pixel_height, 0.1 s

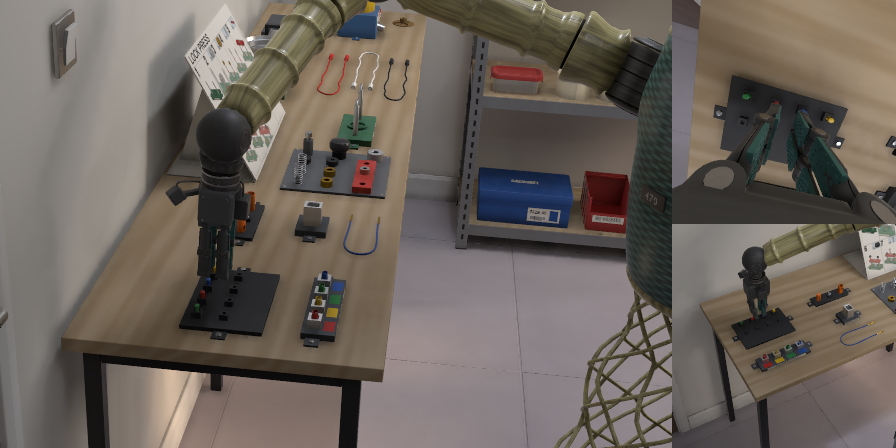R -158 886 1651, -6 100 1, 12 -1 99, 20. Base. Camera 962, 2 44 90, 100 -5 0

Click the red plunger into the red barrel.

R196267070499500496500 B500500500
